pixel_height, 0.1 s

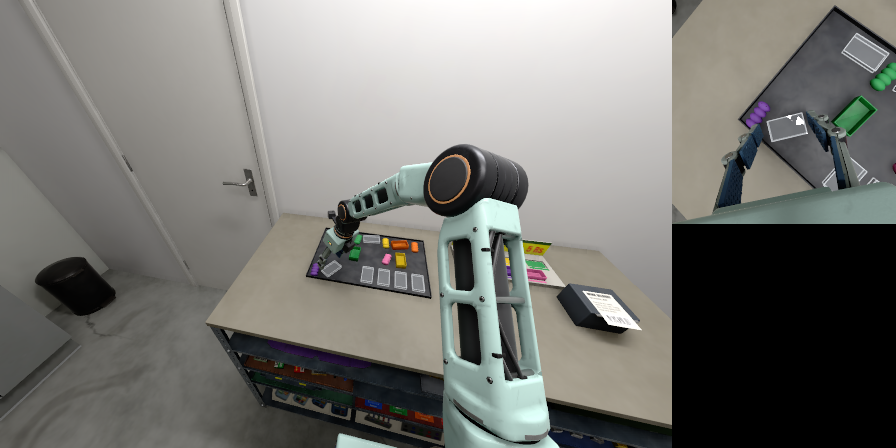R -19 604 593, -24 94 26, 73 0 68, 78. Base. Camera 666, 0 60 80, 100 0 0

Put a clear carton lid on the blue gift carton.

R330258058499500500500 B500500500
